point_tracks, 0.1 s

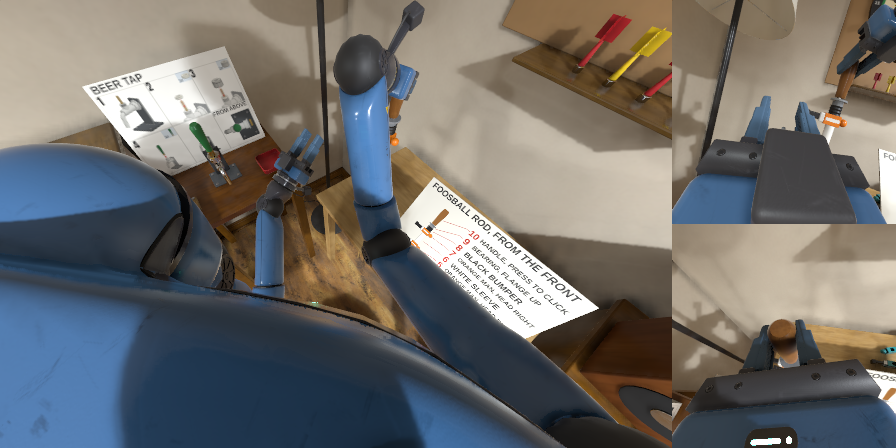R 148 -315 501, 50 -39 77, 82 51 -28, 33. L -65 -237 616, 54 -84 -7, 75 52 -42, 37. Base. Camera 731, 0 -49 -87
0: (382.9, 75.4, 0.408)
1: (390.6, 78.2, 0.508)
2: (411.7, 86.0, 0.494)
10: (288.3, 174.2, 0.625)
11: (318.7, 140.7, 0.604)
12: (304.0, 133.3, 0.628)
base: (0.000, 0.000, 0.000)

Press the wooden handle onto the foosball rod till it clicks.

0: (383.1, 73.1, 0.407)
1: (392.5, 78.5, 0.507)
2: (409.7, 84.7, 0.495)
10: (288.6, 173.9, 0.626)
11: (318.9, 140.5, 0.605)
12: (304.3, 133.1, 0.629)
